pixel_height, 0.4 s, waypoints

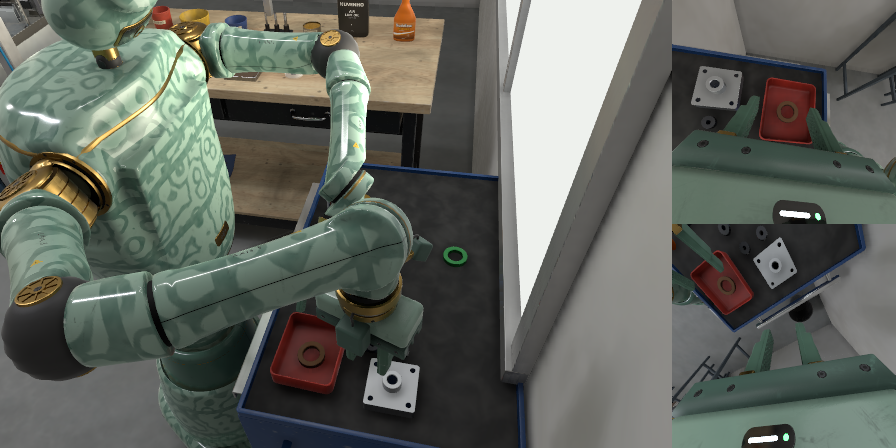R 13 553 316, 0 100 0, 86 0 -52, 32. L -55 678 475, -22 73 -65, -95 0 32, 67. Base. Camera 795, -4 71 70, 100 5 0

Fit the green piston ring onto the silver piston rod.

R368355242500500500500 L386253157494482502505 B500500500
